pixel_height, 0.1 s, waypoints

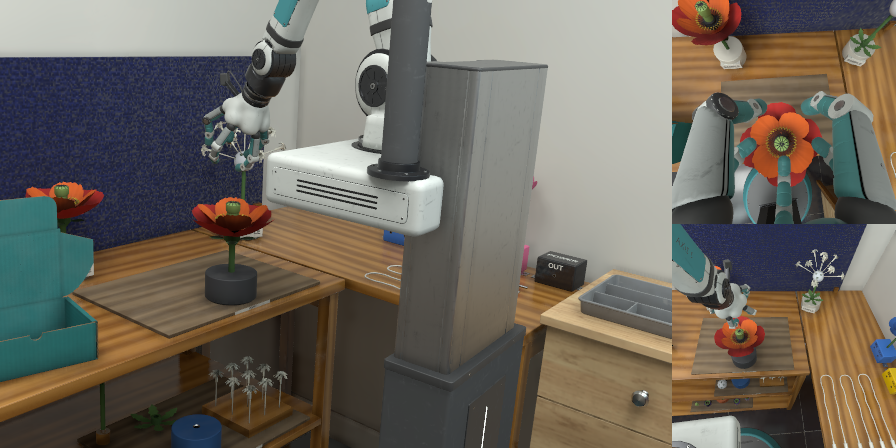R -213 301 1644, -39 82 42, 90 44 -3, 75, tips 0 -45 147, 43 -14 146, 27 36 147, -27 37 147, -43 -14 146. Camera 641, 2 26 96, 100 -6 0

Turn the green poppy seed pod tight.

R228146349506500506500t500500500i500500500m500500500r500499500l500500500
